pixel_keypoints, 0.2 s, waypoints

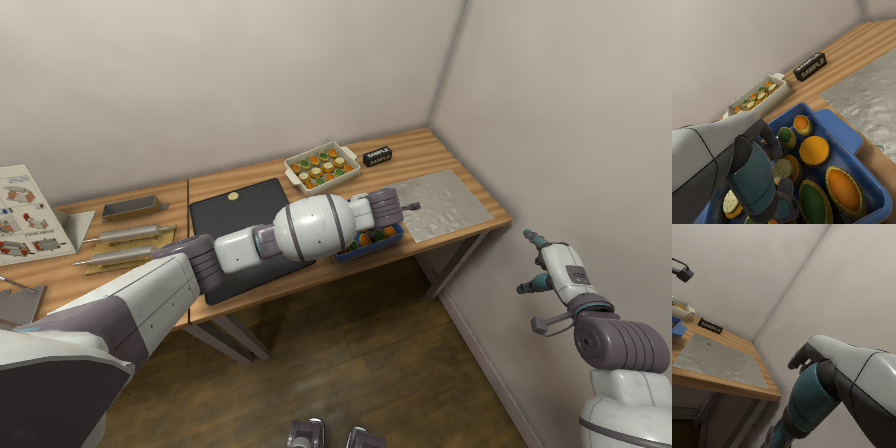R 480 94 657, 9 6 99, 14 -99 4, 86, tips 21 -14 152, 22 130 153, 9 54 93. L 89 2 864, 0 60 80, 38 74 -55, 21, tips 25 -28 134, 25 -86 136, 9 -55 84. Base. Head 9 53. Camera 1518, 0 -60 -80

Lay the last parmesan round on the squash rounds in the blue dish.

R724561500686587500690521500t500500500i500500500m500500500 L529464500529509497522491503t500501500i500497500m500500505 B500500500
